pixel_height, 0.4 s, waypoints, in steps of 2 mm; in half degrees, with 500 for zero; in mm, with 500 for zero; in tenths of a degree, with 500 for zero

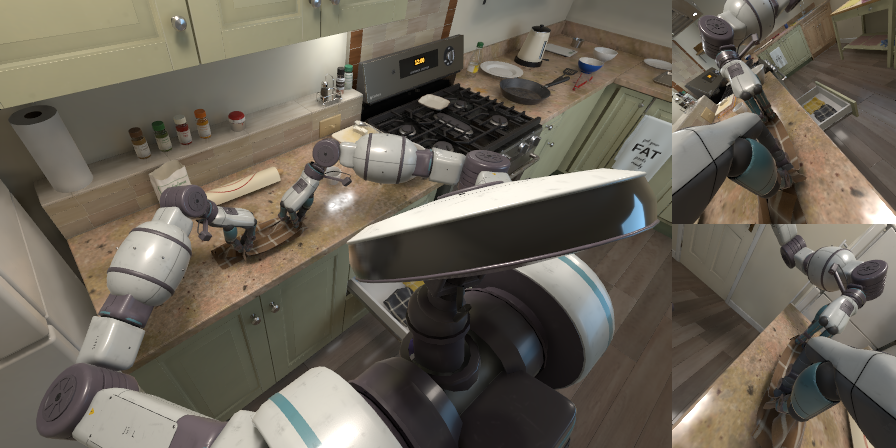R -96 808 819, -11 99 10, -75 -1 -66, 0, tips 20 48 154, 31 63 155, 6 62 154. L -242 806 703, -1 100 1, -78 0 -63, 0, tips 20 -49 153, 30 -64 155, 4 -59 154. Base. Camera 1796, 3 71 71, 100 -4 0

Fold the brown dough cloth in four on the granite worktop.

R293212506501501500500t502518494i498487495m500497499 L239236507500499500500t506464483i498525488m503510494 B500500500
